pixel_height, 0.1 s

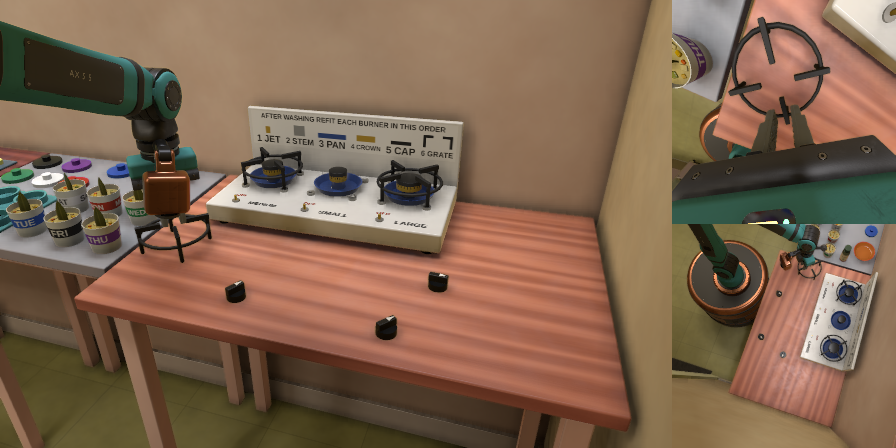R -306 441 844, 0 100 -1, 92 0 40, 20. Camera 522, -1 48 88, 100 2 0

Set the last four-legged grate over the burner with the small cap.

R173221071
